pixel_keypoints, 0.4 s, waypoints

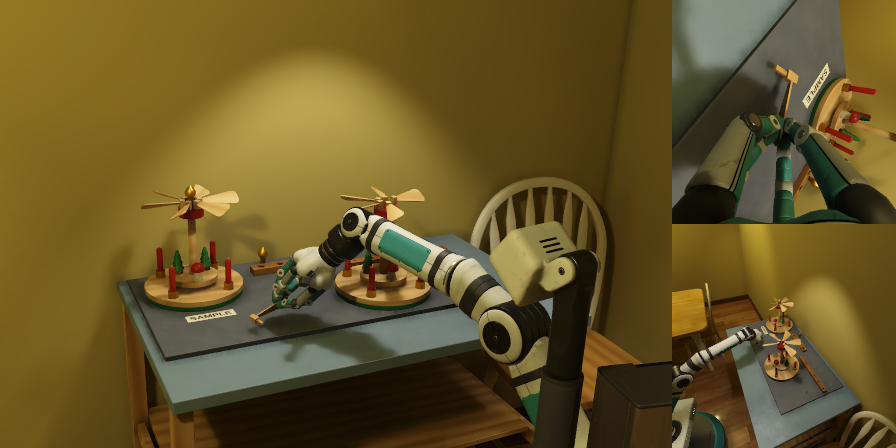R -120 162 1686, -69 62 37, -20 -65 73, 5, tips 0 -13 146, 6 -2 149, 5 9 148, -6 7 147, -12 -5 145. Base. Camera 772, 2 -95 -33

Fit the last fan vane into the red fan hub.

R482548496444603498444593495t500509494i482506488m490485489r511486489l513507493 B500500500
